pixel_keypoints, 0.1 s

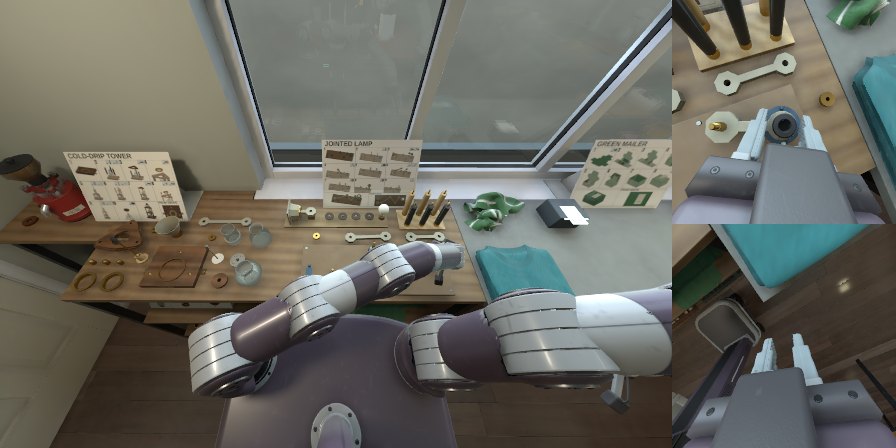R 568 350 569, 0 58 81, 93 29 -21, 26. L 382 101 823, 30 6 95, 86 41 -30, 44. Base. Head 0 54. Camera 818, 0 -58 -81

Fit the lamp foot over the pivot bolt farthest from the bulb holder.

R767697499 L606540470611543474592532474 B500500500
